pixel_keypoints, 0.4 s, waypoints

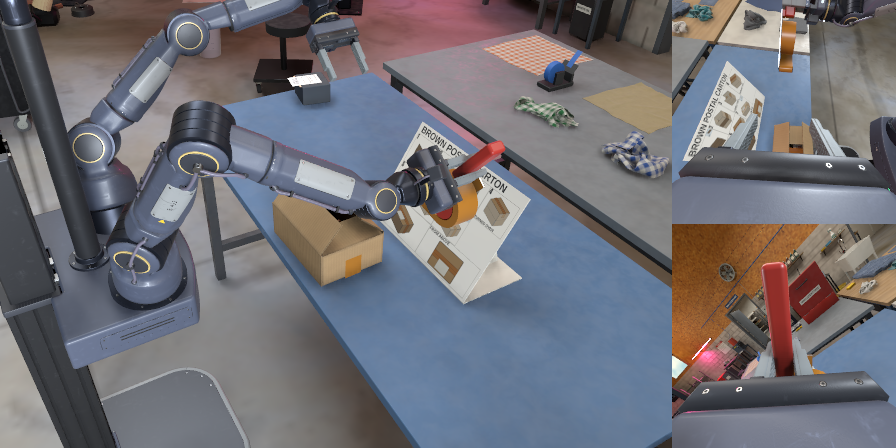R 259 -108 1155, 86 -30 41, 39 91 -16, 22. L 28 -352 1432, 38 92 -13, -87 30 -40, 75. Base. Camera 1083, 1 -79 -61

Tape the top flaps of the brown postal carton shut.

R585437500634404498639418501 L491204500 B444572499
